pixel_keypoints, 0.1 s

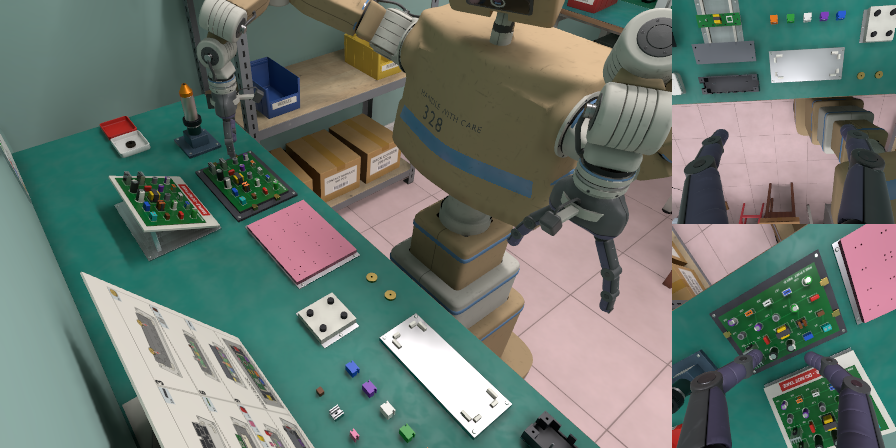R -253 -194 1169, -1 73 68, 12 68 -73, 48, tips 0 -33 146, 0 32 147. L 308 61 663, 0 73 68, -59 -55 59, 126, tips 0 75 146, 0 -74 147. Base. Camera 787, 0 -73 -68

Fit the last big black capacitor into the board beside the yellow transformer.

R398302503405357505405382501t500500500i500501500 L751466500677520500768615500 B500500500
